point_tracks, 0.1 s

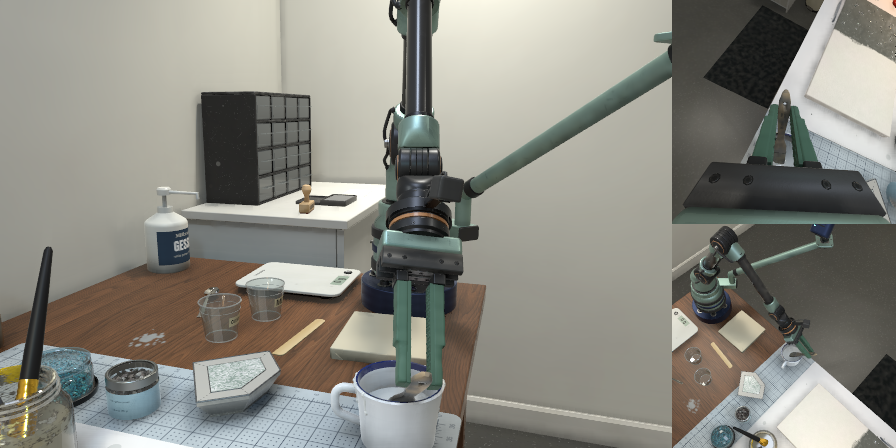R 75 136 493, -8 86 -51, -99 -12 -5, 17. Camera 350, 0 -98 -21
0: (417.6, 255.8, 0.555)
1: (437.7, 374.7, 0.494)
2: (397.8, 370.4, 0.492)

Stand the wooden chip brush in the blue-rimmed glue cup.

0: (417.8, 258.7, 0.557)
1: (434.1, 377.2, 0.496)
2: (401.2, 373.6, 0.494)
